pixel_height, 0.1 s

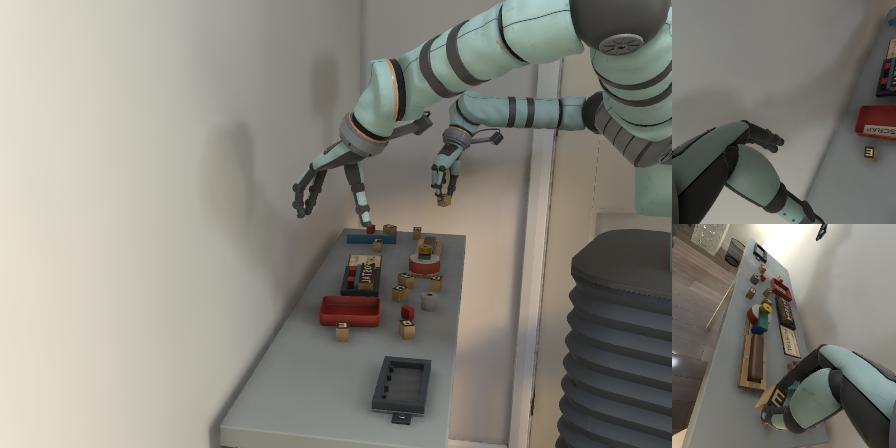R 239 410 1605, 0 100 0, -71 0 -71, 12, tips 13 21 104, 13 54 105, 5 37 53. L -1 280 989, 0 100 0, 83 0 -56, 81, tips 13 10 103, 18 -89 104, 3 -90 105. Base. Camera 513, 0 28 96, 100 0 0

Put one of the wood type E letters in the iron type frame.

R443195102500500500488t501516495i502485495m500500500 L335212234500500500500 B500509508
